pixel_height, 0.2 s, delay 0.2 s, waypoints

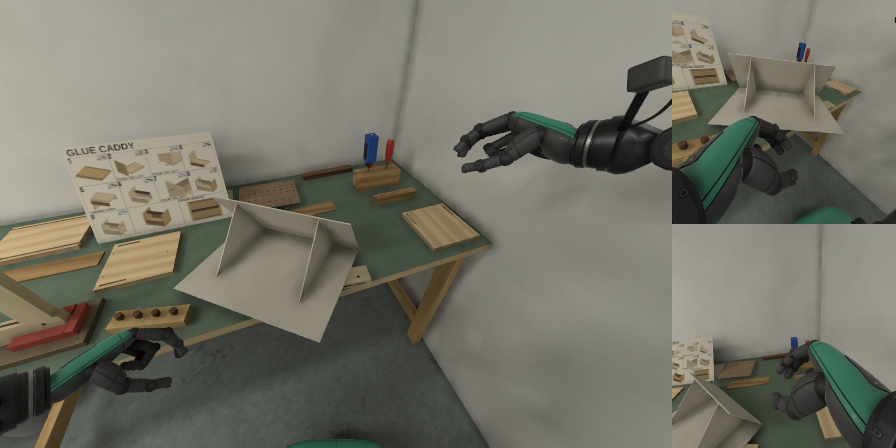R 229 183 386, -72 64 25, 7 -29 96, 28, tips 15 25 124, 24 68 126, 6 69 125, -10 40 66, -21 39 60. L -283 447 143, 72 69 -1, -6 5 -100, 30, tips 15 -25 125, 24 -69 125, 6 -69 125, -10 -40 66, -21 -39 60. Base. Head 0 39. Camera 558, 0 66 75, 100 0 0

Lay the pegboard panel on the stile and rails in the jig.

R466157375500500499500t500499500i500501499m500500500r500499500l500500500 L186352093532498510501t500500500i500500500m500500500r500500501l501501499 B500501500 E500500
